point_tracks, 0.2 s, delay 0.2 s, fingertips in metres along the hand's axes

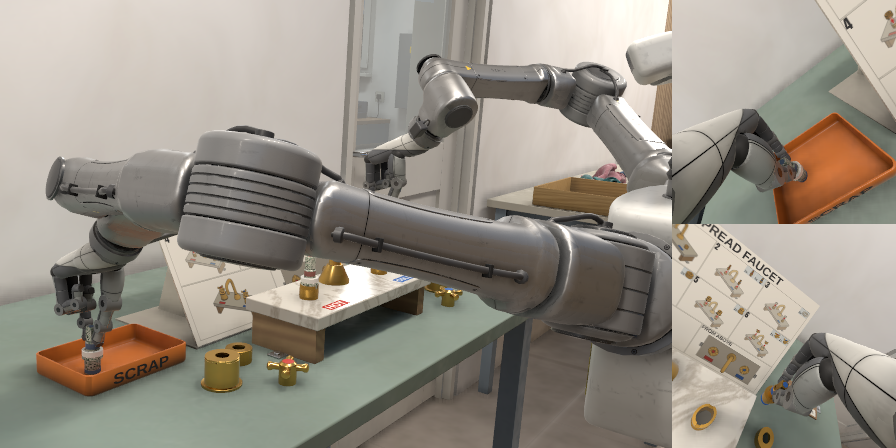R 84 -34 1388, -10 96 24, -77 -23 59, 0, tips 17 39 134, 17 62 135, 7 49 68, -11 47 60. L -329 145 1006, -9 97 24, 81 21 -55, 0, tips 16 -38 134, 17 -61 136, 7 -48 68, -11 -47 61. Base. Camera 428, 5 -98 -21
0: (387.6, 140.5, 1.359)
1: (384.6, 205.7, 1.382)
2: (375.8, 203.4, 1.394)
3 thumb: (0.017, 0.039, 0.134)
4 index: (0.017, 0.062, 0.135)
5 middle: (0.007, 0.049, 0.068)
6 ring: (-0.011, 0.047, 0.060)
10: (92.5, 245.4, 0.978)
11: (95.7, 333.2, 1.000)
12: (86.1, 328.8, 1.012)
13 thumb: (0.016, -0.038, 0.134)
14 index: (0.017, -0.061, 0.136)
15 middle: (0.007, -0.048, 0.068)
16 ring: (-0.011, -0.047, 0.061)
base: (0.000, 0.000, 0.000)

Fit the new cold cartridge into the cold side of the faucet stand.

0: (388.1, 140.9, 1.283)
1: (385.6, 210.0, 1.305)
2: (376.4, 207.6, 1.317)
3 thumb: (0.016, 0.051, 0.130)
4 index: (0.019, 0.051, 0.131)
5 middle: (0.007, 0.049, 0.067)
10: (92.1, 246.3, 0.978)
11: (95.2, 334.1, 1.000)
12: (85.8, 329.8, 1.011)
13 thumb: (0.016, -0.052, 0.129)
14 index: (0.019, -0.048, 0.131)
15 middle: (0.007, -0.049, 0.068)
